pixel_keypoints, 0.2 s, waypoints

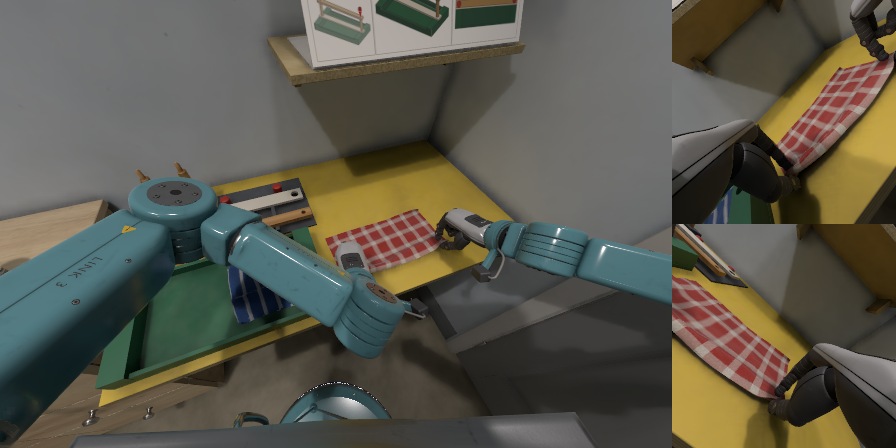R 258 39 547, -7 45 89, -30 -86 41, 1, tips 15 33 124, 16 56 125, 7 44 67. L 29 104 494, -4 44 89, 17 89 -43, 2, tips 15 -33 124, 16 -56 126, 6 -44 67. Base. Head -2 52. Camera 476, 0 -62 -79

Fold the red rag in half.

R633487500609536490599509510t500483500i498521500m500499506 L518542500514585488510553512t500516500i498479500m500500503 B500500500 E500499
